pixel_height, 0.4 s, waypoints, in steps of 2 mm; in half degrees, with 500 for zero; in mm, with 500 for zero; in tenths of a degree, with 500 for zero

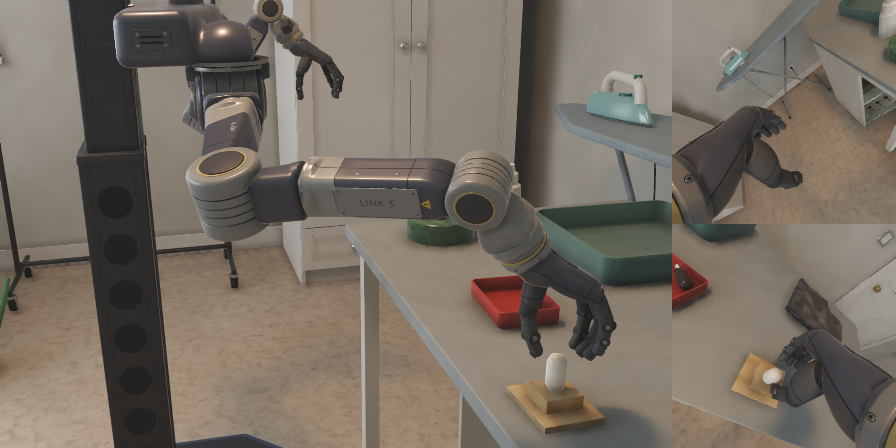R 261 425 819, 0 100 0, 98 0 19, 38, tips 15 20 124, 21 74 126, 4 74 125, -12 75 122, -28 76 109. L -50 264 1865, 0 100 0, -98 0 -21, 73, tips 15 -3 124, 21 -91 125, 4 -91 125, -12 -92 122, -28 -93 108. Base. Camera 1312, -1 31 95, 100 2 0

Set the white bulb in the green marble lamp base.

R554366428500500500490t501504500i499495499m500495499r500495500l500496500 L317093524500500500501t500500500i500500500m500500500r500500500l500499500 B500500500
